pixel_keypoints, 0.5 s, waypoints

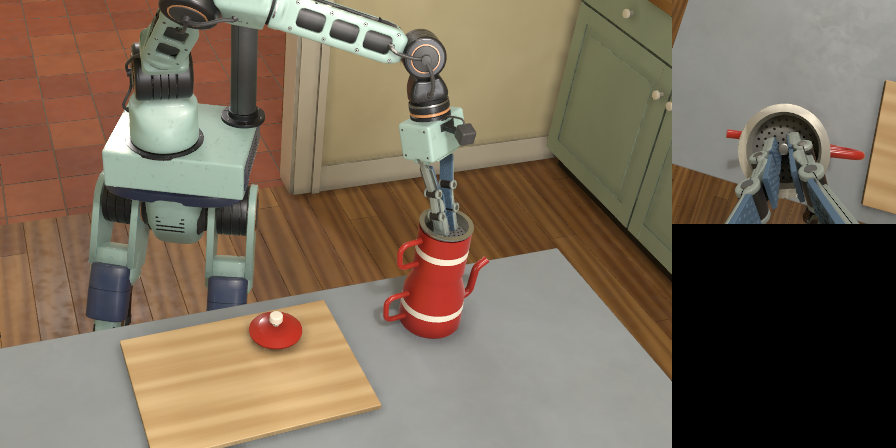R 178 -5 1511, 17 90 40, -65 41 -64, 11. Camera 1094, 7 -80 -59

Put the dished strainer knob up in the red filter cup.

R594397504612491505599507501
